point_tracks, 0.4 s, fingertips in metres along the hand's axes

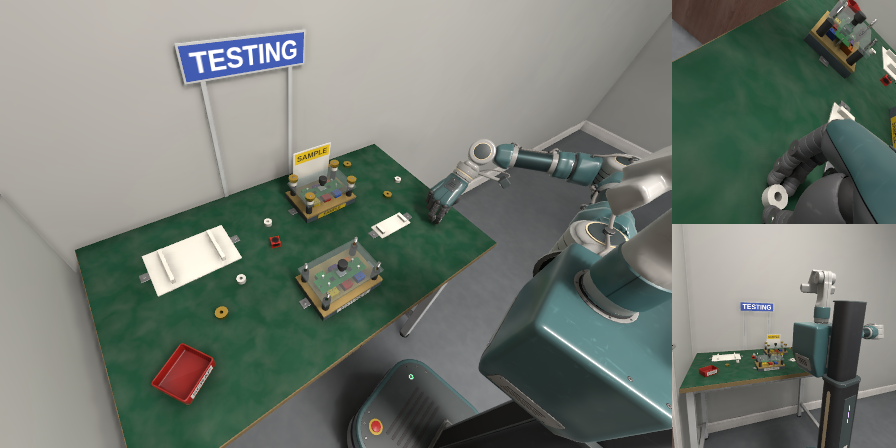R 319 -21 959, -12 65 75, -76 43 -49, 15, tips 15 30 125, 24 60 126, 6 59 125, -10 41 65, -21 39 59. Base. Camera 1460, 12 -66 -75
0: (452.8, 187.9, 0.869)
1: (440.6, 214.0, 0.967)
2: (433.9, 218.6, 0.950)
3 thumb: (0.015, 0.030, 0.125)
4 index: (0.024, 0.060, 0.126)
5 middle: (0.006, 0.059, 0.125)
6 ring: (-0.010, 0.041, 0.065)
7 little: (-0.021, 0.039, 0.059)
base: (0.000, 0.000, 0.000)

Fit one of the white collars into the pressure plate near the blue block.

0: (453.7, 185.2, 0.858)
1: (439.9, 212.8, 0.952)
2: (436.0, 215.5, 0.943)
3 thumb: (0.017, 0.048, 0.119)
4 index: (0.022, 0.049, 0.123)
5 middle: (0.005, 0.051, 0.122)
6 ring: (-0.010, 0.041, 0.061)
7 little: (-0.020, 0.041, 0.055)
